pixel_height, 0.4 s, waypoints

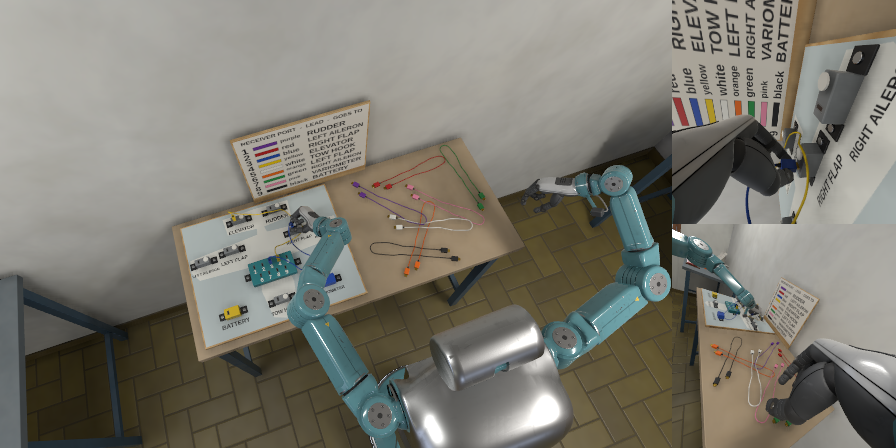R 555 1113 585, -28 95 -13, -84 -18 51, 14, tips 15 26 124, 15 68 125, 7 44 74. L -169 1301 609, -67 73 -11, 33 17 -93, 0, tips 9 -38 122, 15 -61 126, 7 -45 63. Base. Camera 1356, -2 90 43, 100 2 0

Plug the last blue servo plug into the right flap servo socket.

R530204243500501500501t500500501i500501500m500500500 L293228046497490497500t510468484i508539479m500500500 B500500500
